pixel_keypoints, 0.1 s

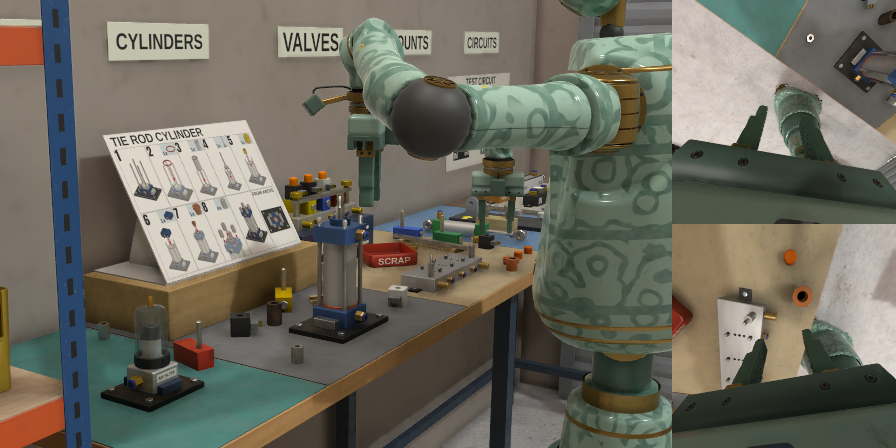R 353 6 2011, 0 97 24, 99 4 -15, 48. L 50 -42 1339, 0 98 20, 21 -20 96, 44. Base. Camera 506, 0 -98 -20

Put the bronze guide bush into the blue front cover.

R673435515654513515687515511 L533334500 B500500500
